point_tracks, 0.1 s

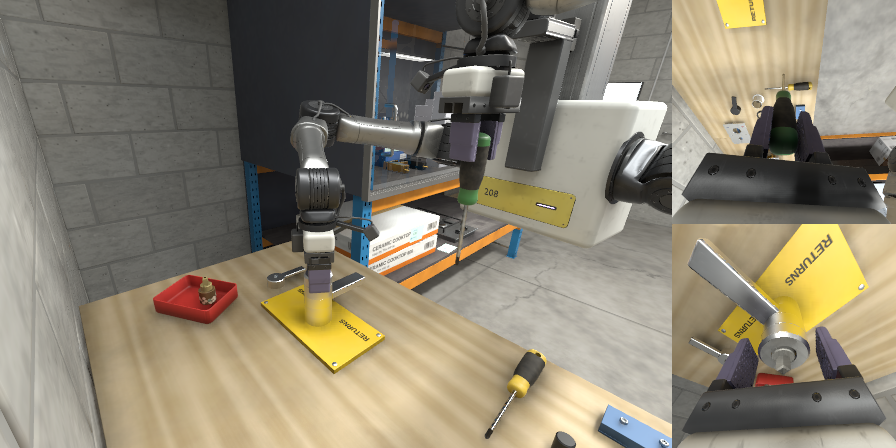R -35 100 619, -2 93 36, 13 36 -93, 72. L 193 -103 447, 0 94 35, 90 -16 42, 28. Base. Camera 426, 2 -93 -36
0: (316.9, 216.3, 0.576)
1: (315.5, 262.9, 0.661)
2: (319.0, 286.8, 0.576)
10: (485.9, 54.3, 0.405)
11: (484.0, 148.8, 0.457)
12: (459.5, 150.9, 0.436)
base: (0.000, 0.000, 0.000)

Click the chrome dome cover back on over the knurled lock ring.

0: (316.9, 214.1, 0.574)
1: (315.5, 261.1, 0.660)
2: (319.0, 284.8, 0.575)
10: (485.8, 54.2, 0.405)
11: (477.0, 149.3, 0.451)
12: (466.8, 150.1, 0.442)
